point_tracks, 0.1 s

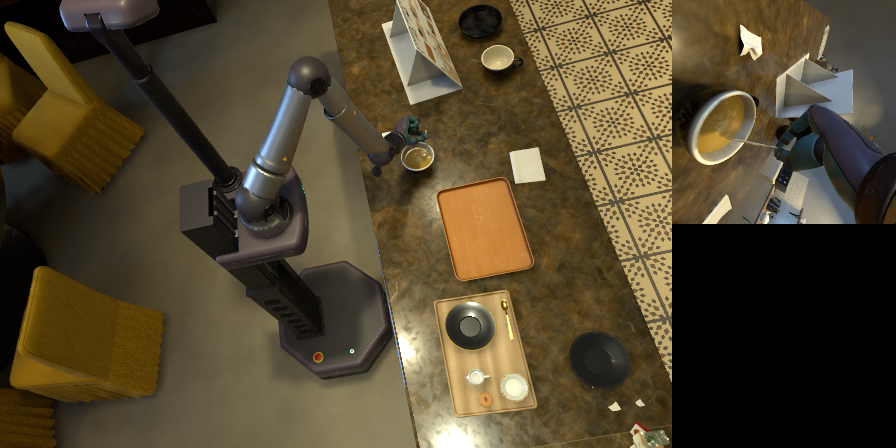R 280 -283 1642, 91 -2 42, -28 -76 59, 0, tips 15 38 124, 17 50 125, 6 45 65, -10 42 57, -22 41 52. Base. Camera 1532, -21 -41 -89
0: (390.5, 131.8, 1.592)
1: (424.3, 136.0, 1.636)
2: (421.9, 131.8, 1.648)
3: (0.015, 0.038, 0.124)
4: (0.017, 0.050, 0.125)
5: (0.006, 0.045, 0.065)
6: (-0.010, 0.042, 0.057)
7: (-0.022, 0.041, 0.052)
base: (0.000, 0.000, 0.000)

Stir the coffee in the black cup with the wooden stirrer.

0: (377.8, 141.5, 1.587)
1: (412.1, 145.3, 1.631)
2: (409.7, 141.1, 1.643)
3: (0.017, 0.046, 0.123)
4: (0.018, 0.043, 0.123)
6: (-0.010, 0.042, 0.058)
7: (-0.021, 0.041, 0.053)
